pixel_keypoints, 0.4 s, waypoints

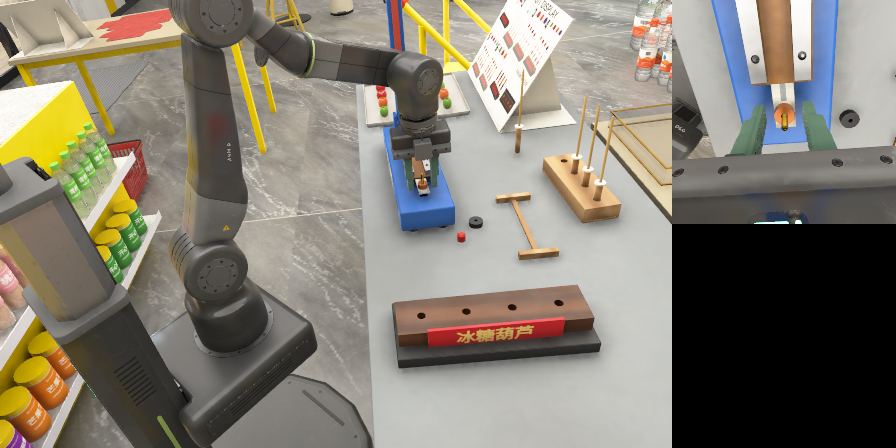R 176 -86 1035, 15 78 60, 99 -13 -7, 37. Base. Camera 664, -15 -79 -60

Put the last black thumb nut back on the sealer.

R582344487572428488599422488
